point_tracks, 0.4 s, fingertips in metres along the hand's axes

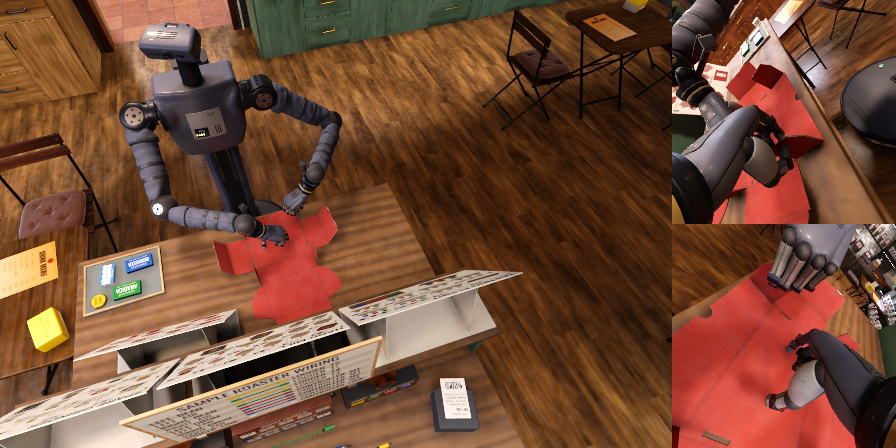R -245 76 1603, -5 60 80, 92 -29 27, 52, tips 15 2 124, 14 96 124, 6 43 74, -10 41 66, -21 39 59. L -172 -49 1646, 4 62 79, 92 -32 21, 0, tips 18 -37 106, 20 -51 107, 7 -44 69, -9 -39 60, -21 -39 55. Base. Camera 1382, -1 -57 -82
0: (272.1, 224.2, 1.507)
1: (265.7, 244.5, 1.593)
2: (282.9, 239.1, 1.613)
3 thumb: (0.015, 0.002, 0.124)
4 index: (0.014, 0.096, 0.124)
5 middle: (0.006, 0.043, 0.074)
6 ring: (-0.010, 0.041, 0.066)
7 little: (-0.021, 0.039, 0.059)
10: (289.8, 191.5, 1.552)
11: (295.8, 210.4, 1.648)
12: (291.3, 211.9, 1.644)
13 thumb: (0.018, -0.037, 0.106)
14 index: (0.020, -0.051, 0.107)
15 middle: (0.007, -0.044, 0.069)
16 ring: (-0.009, -0.039, 0.060)
17 little: (-0.021, -0.039, 0.055)
base: (0.000, 0.000, 0.000)

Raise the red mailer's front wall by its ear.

0: (273.9, 226.2, 1.520)
1: (265.5, 246.3, 1.604)
2: (283.4, 241.1, 1.627)
3 thumb: (0.015, 0.003, 0.124)
4 index: (0.014, 0.103, 0.124)
10: (293.2, 199.4, 1.532)
11: (298.6, 217.0, 1.632)
12: (294.0, 218.6, 1.628)
13 thumb: (0.020, -0.053, 0.095)
14 index: (0.022, -0.036, 0.096)
15 middle: (0.007, -0.044, 0.065)
16 ring: (-0.009, -0.041, 0.057)
17 little: (-0.021, -0.040, 0.052)
